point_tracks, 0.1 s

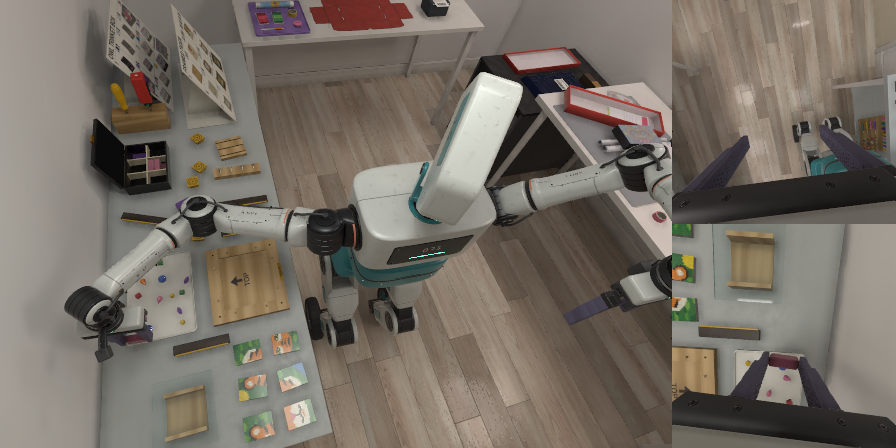R -516 294 945, -10 52 85, -98 11 -19, 54. L 555 184 773, -10 51 85, -97 14 -20, 128. Base. Camera 1121, 10 -51 -85
0: (115.8, 324.2, 0.843)
1: (149.9, 334.9, 0.952)
2: (119.1, 339.6, 0.938)
10: (645.2, 289.9, 0.671)
11: (568.8, 317.0, 0.758)
12: (626.6, 303.7, 0.788)
base: (0.000, 0.000, 0.000)

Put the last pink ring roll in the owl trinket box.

0: (113.6, 323.1, 0.842)
1: (146.3, 336.6, 0.947)
2: (118.9, 336.0, 0.941)
10: (645.1, 289.8, 0.671)
11: (568.8, 317.0, 0.758)
12: (626.6, 303.7, 0.788)
